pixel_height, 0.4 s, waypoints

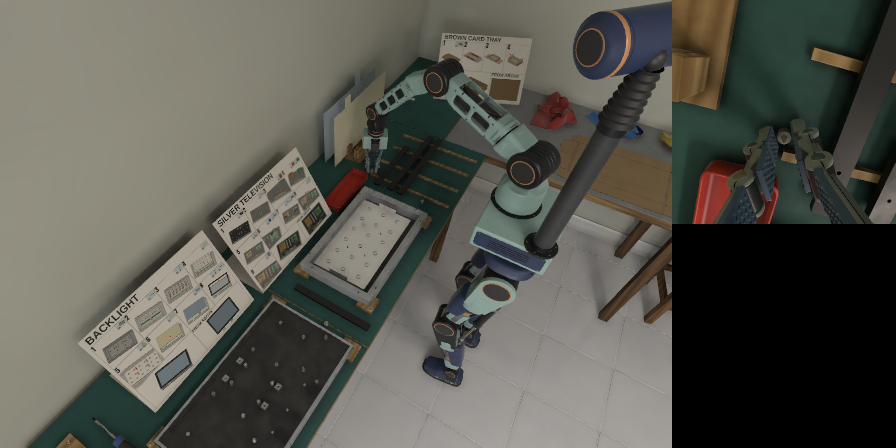R 156 1213 1341, 0 100 0, 100 0 -4, 17. Base. Camera 1226, 0 76 65, 100 0 0

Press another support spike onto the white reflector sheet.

R371167013500500500483 B500500500
